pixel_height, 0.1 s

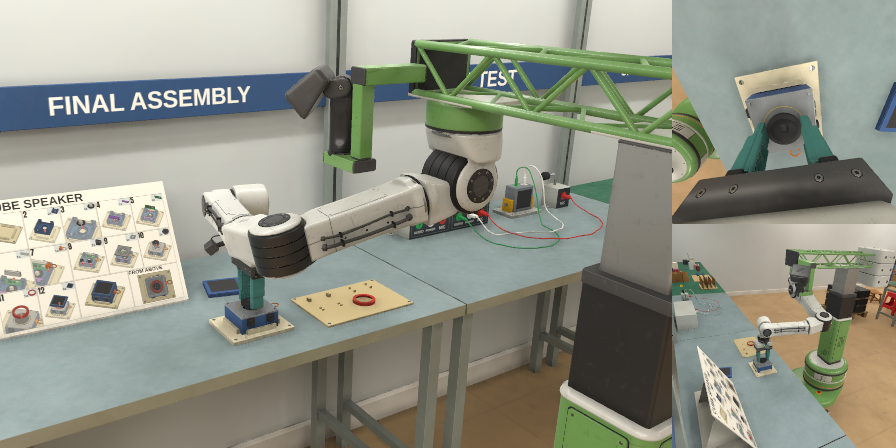R -172 662 1454, 0 100 0, -55 -1 83, 46. Base. Camera 732, 1 31 95, 100 -3 0

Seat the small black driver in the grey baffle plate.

R250300063500500500495 B500500500
